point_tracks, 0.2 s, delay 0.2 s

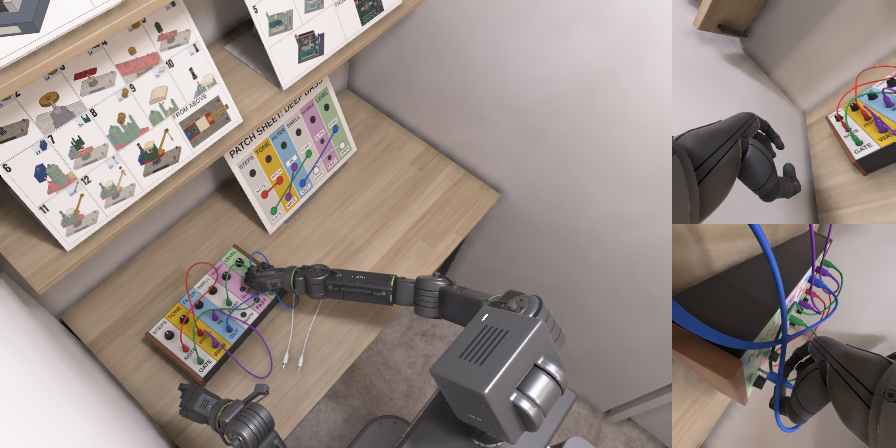R -224 116 1423, -60 -49 63, -78 51 -35, 2, tips 15 28 91, 17 46 92, 6 38 52, -8 37 46, -19 36 43. L -294 370 1135, -36 34 87, 82 55 12, 12, tips 14 -22 90, 14 -57 92, 5 -37 62, -8 -34 55, -18 -33 50. Base. Camera 2187, 6 -51 -86
0: (274.6, 292.7, 1.347)
1: (254.0, 264.7, 1.427)
2: (247.1, 269.1, 1.419)
3: (0.015, 0.028, 0.091)
4: (0.017, 0.046, 0.092)
5: (0.006, 0.038, 0.052)
6: (-0.008, 0.037, 0.046)
7: (-0.019, 0.036, 0.043)
10: (203.8, 394.9, 1.030)
11: (202.2, 402.1, 1.137)
12: (189.2, 394.3, 1.133)
13: (0.014, -0.022, 0.090)
14: (0.014, -0.057, 0.092)
15: (0.005, -0.037, 0.062)
16: (-0.008, -0.034, 0.055)
17: (-0.018, -0.033, 0.050)
base: (0.000, 0.000, 0.000)

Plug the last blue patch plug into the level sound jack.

0: (274.7, 293.7, 1.351)
1: (253.9, 265.8, 1.430)
2: (247.5, 269.9, 1.423)
3: (0.015, 0.038, 0.086)
4: (0.018, 0.036, 0.085)
6: (-0.008, 0.036, 0.047)
7: (-0.018, 0.036, 0.042)
13: (0.014, -0.022, 0.091)
